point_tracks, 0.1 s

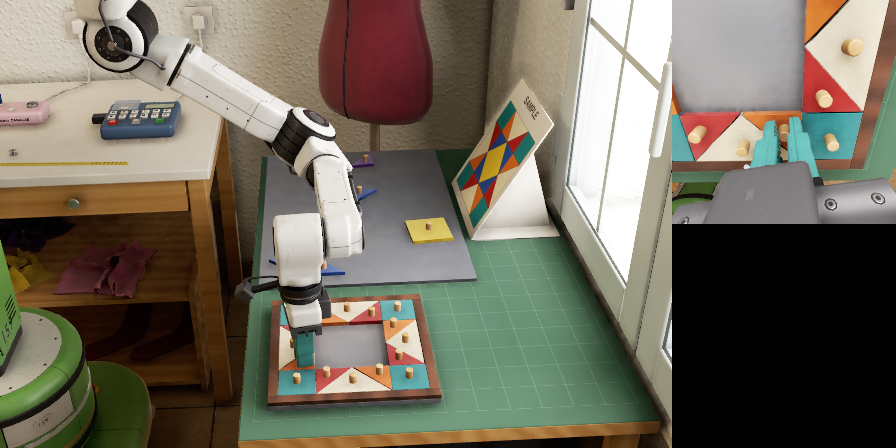R -52 215 1375, 3 86 51, 21 49 -84, 12. Base. Camera 1652, -3 -86 -51
0: (299.5, 294.4, 1.314)
1: (301.4, 347.9, 1.389)
2: (304.9, 360.1, 1.362)
base: (0.000, 0.000, 0.000)

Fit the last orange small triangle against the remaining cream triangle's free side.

0: (299.6, 294.6, 1.314)
1: (301.1, 346.5, 1.392)
2: (305.5, 362.0, 1.358)
